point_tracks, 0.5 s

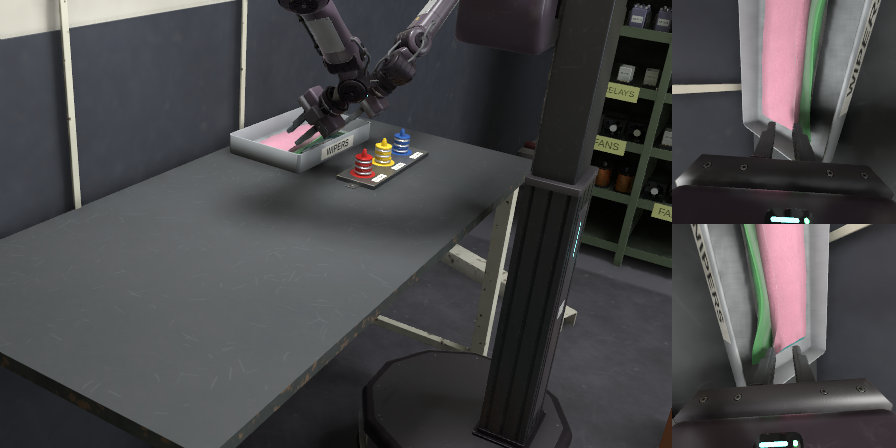R 19 -281 2009, -65 47 60, -56 -83 4, 24. L -94 -212 1840, -64 47 61, 57 82 -3, 24. Base. Camera 671, 8 -90 -43
0: (373.6, 88.1, 1.936)
1: (347.0, 121.6, 2.008)
2: (337.5, 107.7, 2.009)
10: (327.6, 105.3, 1.767)
11: (300.6, 141.0, 1.840)
12: (290.2, 126.0, 1.841)
base: (0.000, 0.000, 0.000)

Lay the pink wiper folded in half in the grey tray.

0: (379.7, 60.4, 1.916)
1: (365.1, 106.6, 1.979)
2: (342.7, 84.1, 1.993)
10: (328.6, 78.0, 1.726)
11: (314.2, 128.2, 1.791)
12: (289.9, 103.1, 1.804)
